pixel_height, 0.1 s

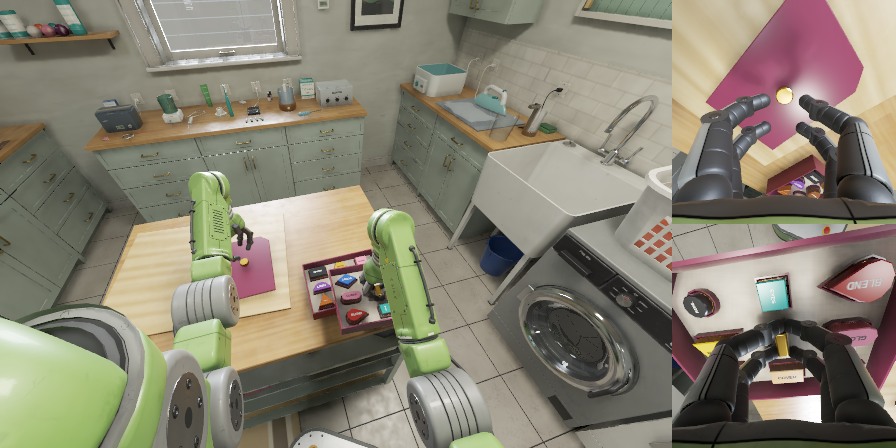R 108 626 349, 1 100 -1, -100 1 -9, 0, tips 19 -6 143, 18 6 144, -18 12 146, -18 -13 146. L -325 636 508, 0 100 0, 48 0 88, 31, tips 18 24 147, 18 -23 147, -18 -23 146, -18 23 147. Base. Head 15 45. Camera 743, -1 71 70, 100 1 0

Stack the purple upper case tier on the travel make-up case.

R363279118501491501500t499506497i500488493m500482491r500519491 L237249107500500500501t500500500i500499500m500500500r500500500 B500500500
